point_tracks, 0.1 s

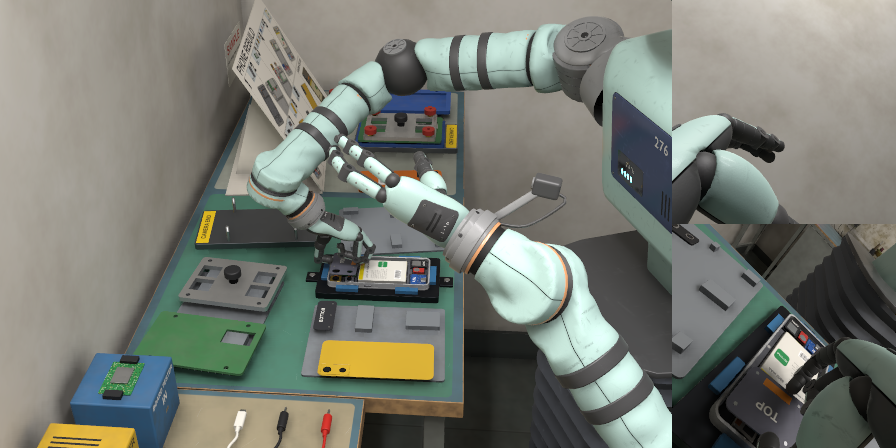R 15 68 1476, 6 81 58, 99 1 -13, 23, tips 13 14 90, 13 64 92, 5 37 55. L 46 -71 900, -37 -62 69, 84 9 53, 81, tips 13 10 103, 18 -89 104, 3 -89 105. Base. Camera 872, -4 -85 -53
0: (339.4, 204.3, 1.406)
1: (330.8, 263.7, 1.478)
2: (356.9, 264.2, 1.473)
3: (0.013, 0.014, 0.090)
4: (0.013, 0.064, 0.092)
5: (0.005, 0.037, 0.055)
10: (434.4, 226.2, 0.817)
11: (420.3, 158.5, 0.927)
12: (339.1, 145.5, 0.873)
13: (0.013, 0.010, 0.103)
14: (0.018, -0.089, 0.104)
15: (0.003, -0.089, 0.105)
base: (0.000, 0.000, 0.000)

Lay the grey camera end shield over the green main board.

0: (337.4, 209.7, 1.401)
1: (335.3, 265.6, 1.479)
2: (352.3, 265.7, 1.475)
3: (0.013, 0.018, 0.090)
4: (0.014, 0.060, 0.091)
5: (0.005, 0.037, 0.056)
10: (434.2, 226.6, 0.817)
11: (420.1, 158.8, 0.926)
12: (338.8, 145.9, 0.873)
